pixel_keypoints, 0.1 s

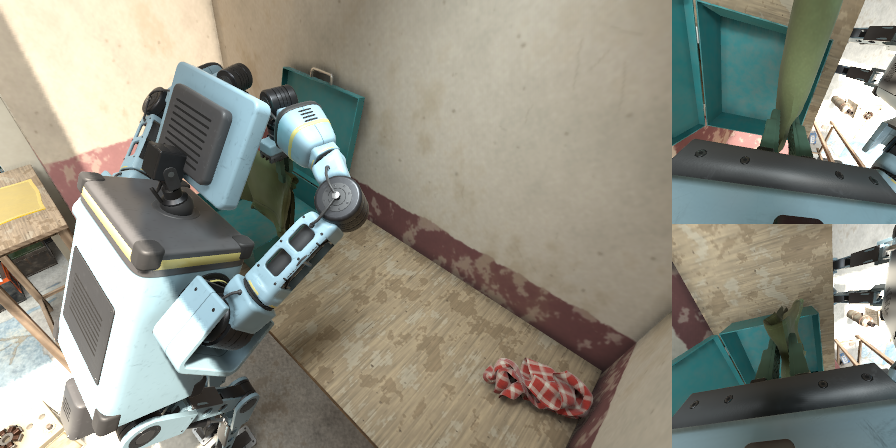R -138 -130 974, -2 74 67, -71 46 -54, 13. L -273 -225 1077, -3 74 67, -71 45 -53, 12. Base. Camera 924, 2 -75 -66

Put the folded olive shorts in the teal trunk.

R445368500452425497445430502 L404331500406389502413386498 B494533500
